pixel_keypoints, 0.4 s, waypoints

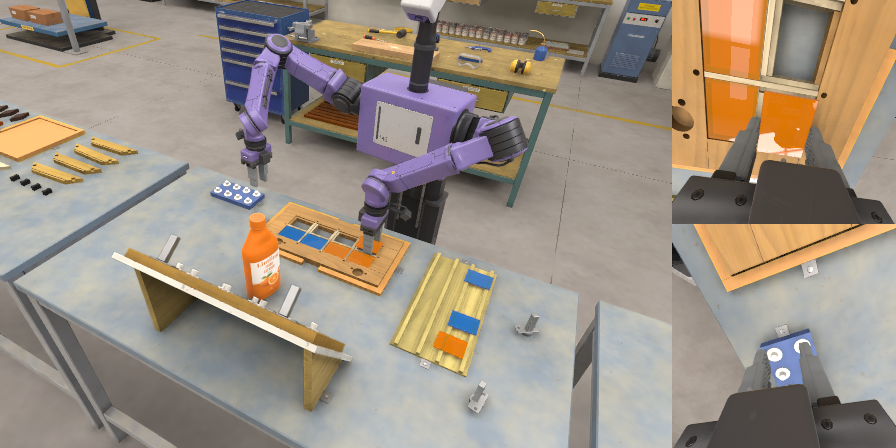R -259 -148 1414, -4 79 61, -58 48 -66, 35. L 109 59 1285, -4 79 61, 46 -53 71, 52. Base. Camera 865, 4 -79 -61

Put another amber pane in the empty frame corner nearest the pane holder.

R420385500 L538482503540518506529541498 B500500500
